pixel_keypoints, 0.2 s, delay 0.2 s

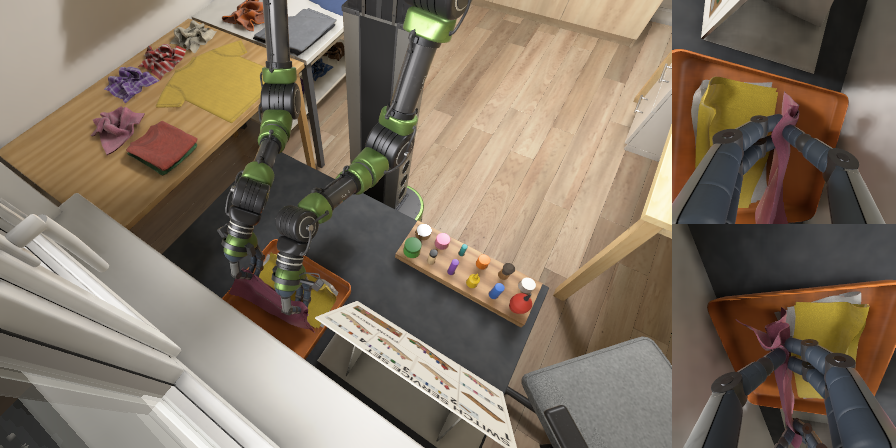R -231 133 985, 6 72 69, 59 -59 56, 0, tips 0 -6 145, 12 9 148, -12 9 147. L -94 209 926, 11 74 66, -46 63 -63, 0, tips 0 7 145, 12 -8 147, -12 -8 146. Base. Camera 1000, -7 -52 -85

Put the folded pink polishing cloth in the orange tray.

R413523533419572528426562532t500514493i500485494m500488495 L461571535t500489495i500511495m500509496 B500500500
